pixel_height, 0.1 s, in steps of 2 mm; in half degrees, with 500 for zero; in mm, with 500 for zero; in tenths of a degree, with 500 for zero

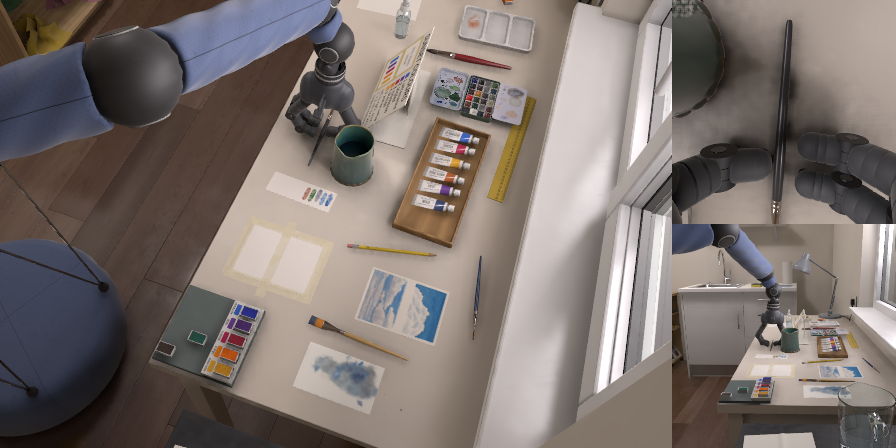R 12 1070 884, -6 100 3, -95 -7 30, 17, tips 0 -20 157, 15 19 160, -15 19 160. Base. Camera 1823, 3 85 52, 100 -4 0

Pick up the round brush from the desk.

R316130376500500500501t500500501i500500500m500500500 B500500500
